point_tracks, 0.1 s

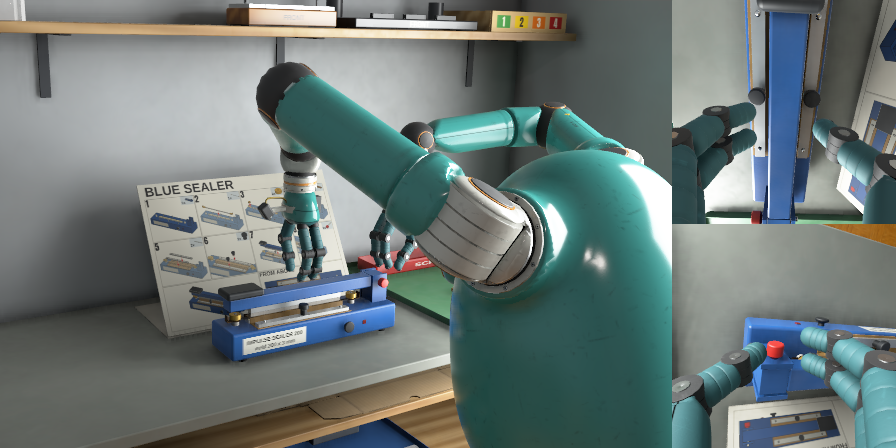R 106 70 1520, -21 98 -1, -68 -15 -72, 26, tips 0 -22 145, 12 21 146, -12 21 146. L -69 81 1464, -3 97 25, -53 -22 82, 44, tips 0 32 146, 12 -29 146, -12 -29 146. Base. Camera 578, 2 -97 -24
0: (403.8, 198.1, 1.521)
1: (398.2, 261.1, 1.536)
2: (383.2, 258.3, 1.503)
3: (0.000, -0.022, 0.145)
4: (0.012, 0.021, 0.146)
5: (-0.012, 0.021, 0.146)
10: (298.7, 203.3, 1.434)
11: (289.3, 262.4, 1.490)
12: (306.4, 271.8, 1.438)
13: (0.000, 0.032, 0.146)
14: (0.012, -0.029, 0.146)
15: (-0.012, -0.029, 0.146)
base: (0.000, 0.000, 0.000)

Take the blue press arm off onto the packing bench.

0: (397.5, 199.9, 1.509)
1: (395.3, 262.5, 1.533)
2: (380.8, 262.2, 1.498)
3: (0.000, -0.022, 0.146)
10: (298.6, 203.6, 1.434)
11: (289.2, 262.7, 1.490)
12: (306.4, 272.1, 1.438)
13: (0.000, 0.032, 0.145)
14: (0.012, -0.030, 0.146)
15: (-0.012, -0.030, 0.146)
